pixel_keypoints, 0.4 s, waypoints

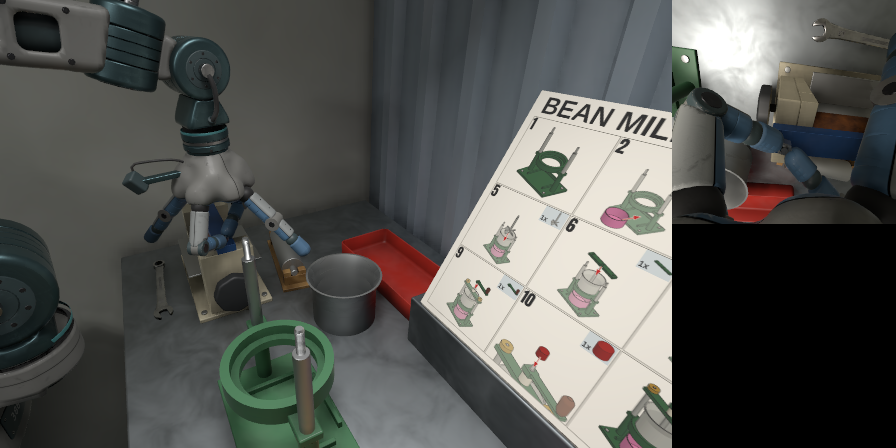R -169 39 600, 2 88 48, 18 -47 86, 9, tips 0 -14 127, 122 0 140, 0 14 127, -122 0 140. Base. Camera 431, -2 -88 -48

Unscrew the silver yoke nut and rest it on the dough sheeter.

R377427501393540510387533490t500503498i488500509m500495496r511500509 B500500500
